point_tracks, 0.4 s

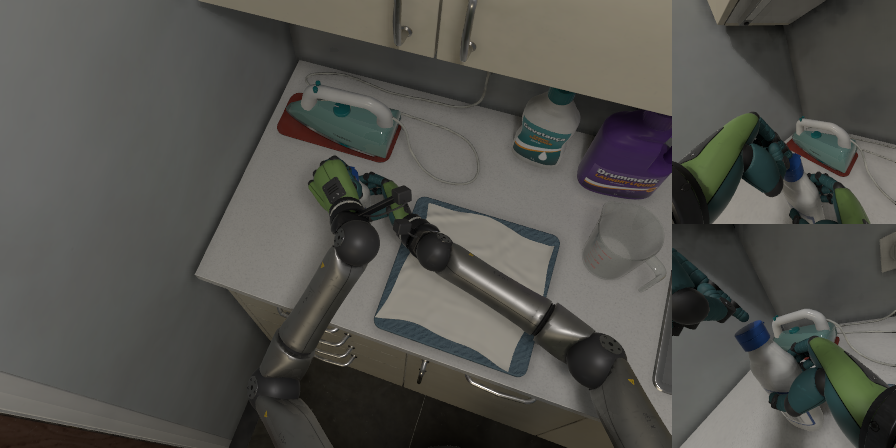R 36 -54 1248, -84 -2 55, 17 -96 24, 43, tips 15 18 125, 21 77 126, 4 75 125, -13 72 122, -27 73 109. L 21 -99 1143, 20 -19 96, 60 80 4, 0, tips 21 -44 80, 17 -48 125, 6 -44 74, -10 -40 66, -22 -39 60. Camera 2148, -8 -40 -91
0: (404.1, 196.5, 1.183)
1: (349.7, 211.4, 1.241)
2: (354.8, 182.7, 1.256)
3: (0.015, 0.018, 0.125)
4: (0.021, 0.077, 0.126)
5: (0.004, 0.075, 0.125)
6: (-0.013, 0.072, 0.122)
7: (-0.027, 0.073, 0.109)
10: (333.8, 178.6, 1.028)
11: (349.3, 175.2, 1.143)
12: (343.1, 166.8, 1.143)
13: (0.021, -0.044, 0.080)
14: (0.017, -0.048, 0.125)
15: (0.006, -0.044, 0.074)
16: (-0.010, -0.040, 0.066)
17: (-0.022, -0.039, 0.060)

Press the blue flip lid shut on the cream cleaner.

0: (407.1, 196.6, 1.179)
1: (352.1, 213.3, 1.236)
2: (357.7, 181.1, 1.253)
3: (0.015, 0.014, 0.125)
4: (0.021, 0.081, 0.125)
5: (0.004, 0.080, 0.125)
6: (-0.013, 0.077, 0.122)
7: (-0.027, 0.078, 0.109)
10: (331.2, 176.7, 0.991)
11: (347.5, 173.4, 1.107)
12: (341.1, 164.7, 1.106)
13: (0.022, -0.045, 0.081)
15: (0.006, -0.044, 0.075)
16: (-0.010, -0.040, 0.067)
17: (-0.022, -0.038, 0.060)
